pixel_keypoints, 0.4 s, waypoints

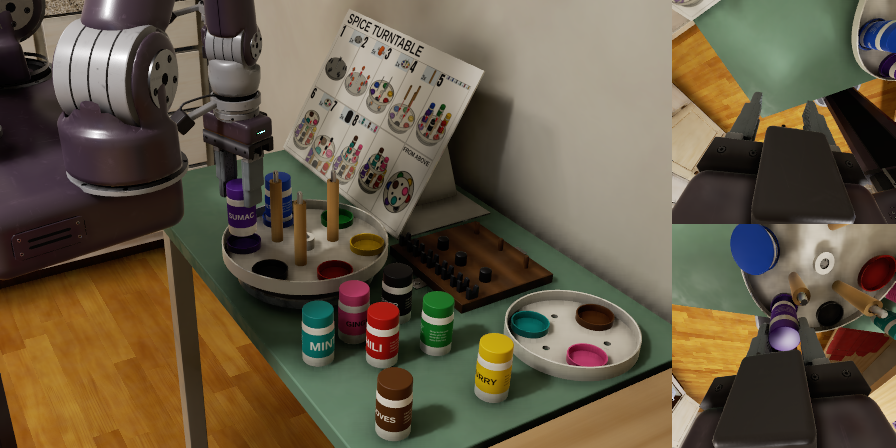R -140 -47 1260, -1 88 48, 76 32 -57, 41. L -184 -221 1441, 0 87 49, -8 48 -87, 60. Base. Camera 704, 0 -88 -48

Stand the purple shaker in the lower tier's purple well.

R401341502391447500417463503 L385197500 B500500500
